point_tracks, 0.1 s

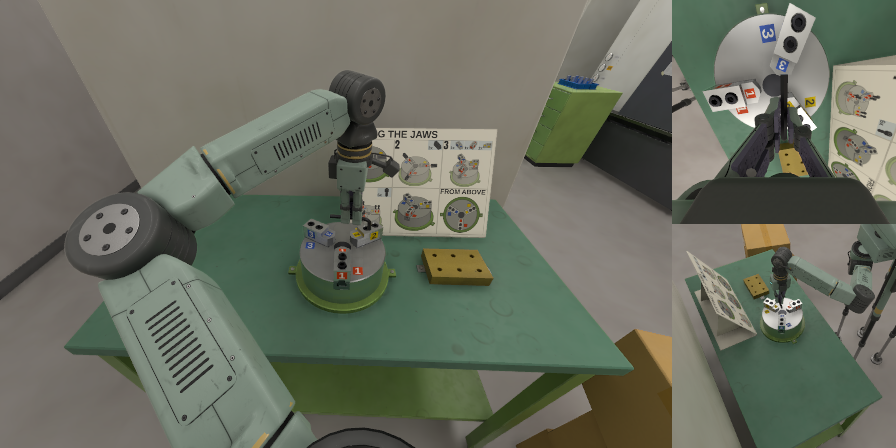R 35 -20 570, 1 74 68, 18 -67 72, 7. Base. Camera 527, 0 -78 -63
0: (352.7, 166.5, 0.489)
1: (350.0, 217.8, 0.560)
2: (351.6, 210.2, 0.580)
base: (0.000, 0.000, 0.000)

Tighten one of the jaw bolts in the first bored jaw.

0: (346.8, 169.3, 0.479)
1: (343.6, 218.7, 0.556)
2: (347.6, 213.3, 0.569)
